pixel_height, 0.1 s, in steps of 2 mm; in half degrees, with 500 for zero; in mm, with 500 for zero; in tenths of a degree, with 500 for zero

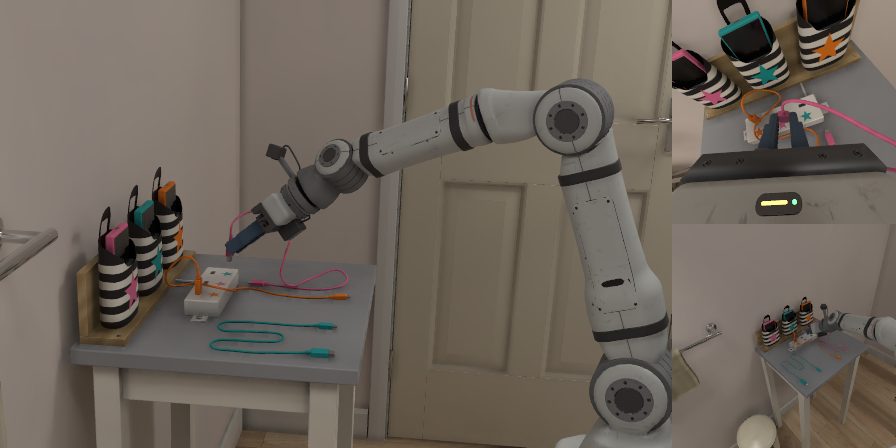R -148 467 1434, -76 64 9, 29 21 94, 15. Base. Camera 1409, 1 28 96, 100 -3 0

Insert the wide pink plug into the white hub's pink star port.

R230246471513487499485 B500500500
